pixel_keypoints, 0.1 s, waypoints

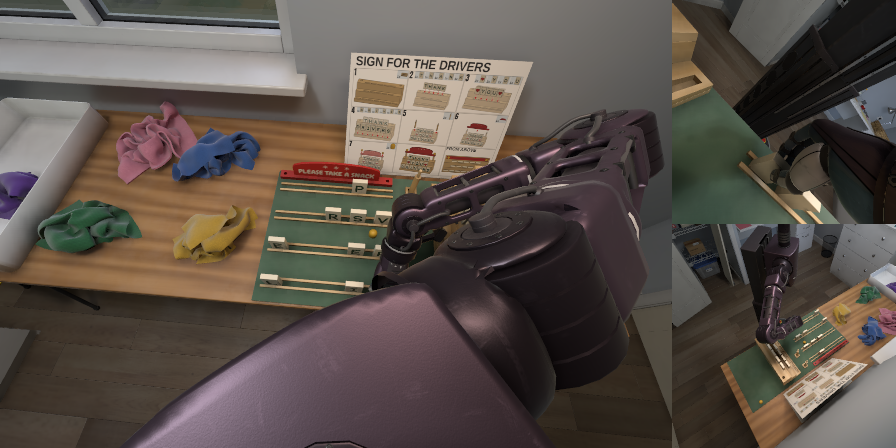R 106 139 590, -15 35 92, -9 93 -37, 8, tips 13 30 104, 19 51 103, 3 51 103, -8 34 55, -18 33 50. Base. Head -32 64. Camera 656, 0 -44 -90

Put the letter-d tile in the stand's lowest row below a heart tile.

R591558447561567454560580459t500508498i499496498m500496499l501500499 B500501500 E501500
